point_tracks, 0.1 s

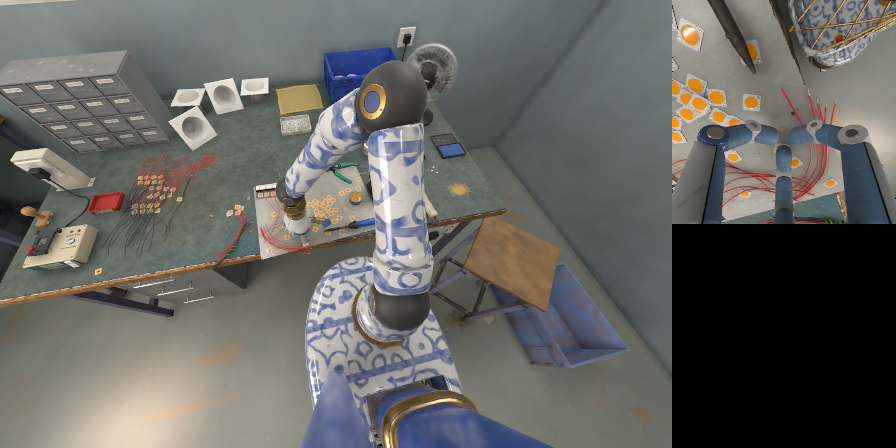R -117 37 784, -1 48 88, -66 66 -37, 14, tips 0 -15 133, 13 7 133, -13 7 132. Base. Camera 1481, 0 -49 -87
0: (296.8, 216.3, 0.679)
1: (305.1, 230.4, 0.790)
2: (298.1, 237.0, 0.778)
3: (0.000, -0.015, 0.133)
4: (0.013, 0.007, 0.133)
5: (-0.013, 0.007, 0.132)
base: (0.000, 0.000, 0.000)

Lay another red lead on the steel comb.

0: (297.7, 217.3, 0.680)
1: (306.1, 231.8, 0.791)
2: (298.6, 237.9, 0.779)
5: (-0.013, 0.007, 0.133)
